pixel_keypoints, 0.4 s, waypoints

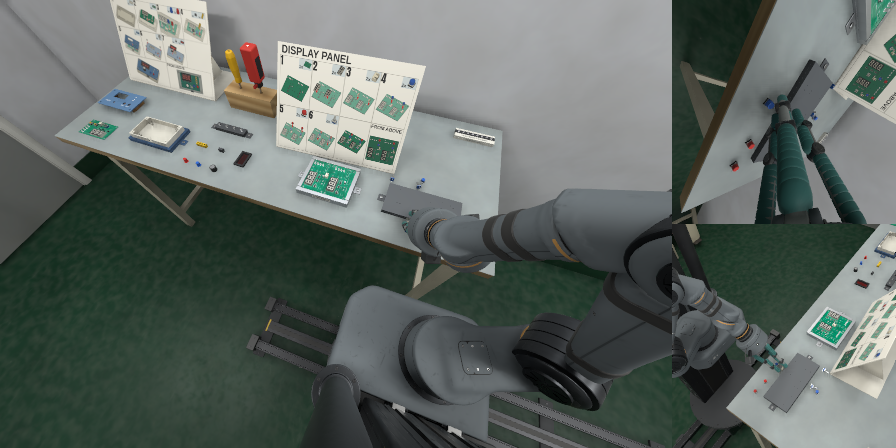R 215 -8 691, 2 -14 99, -85 -53 -5, 25. Base. Camera 636, 0 -47 -88

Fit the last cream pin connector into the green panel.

R589504510581500509568488509
